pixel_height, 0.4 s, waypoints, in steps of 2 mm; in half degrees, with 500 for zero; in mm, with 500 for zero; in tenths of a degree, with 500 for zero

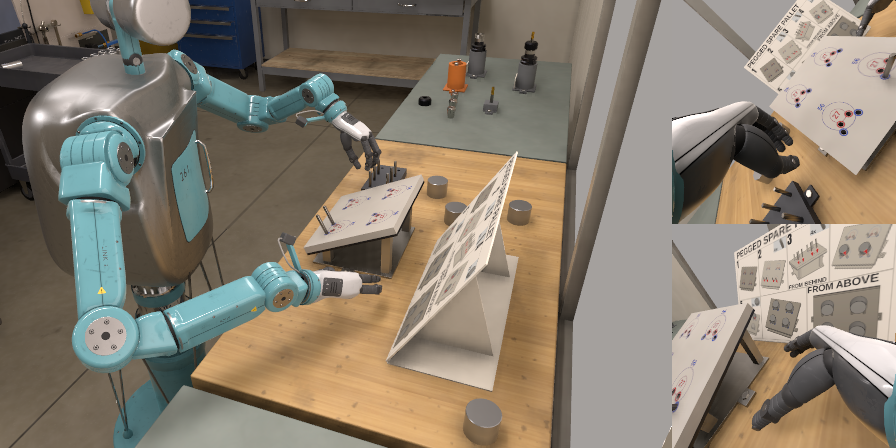R 9 703 903, 15 53 83, 97 6 -21, 96, tips 15 -12 123, 21 106 124, 4 106 125. L 53 625 1272, 21 98 -8, -79 21 58, 18, tips 15 -31 124, 21 -63 125, 4 -64 125. Base. Camera 1620, -1 53 85, 100 3 0

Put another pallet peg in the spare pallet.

R348277459500500500500 L391148488508502523501t500500500i500500500m500500500
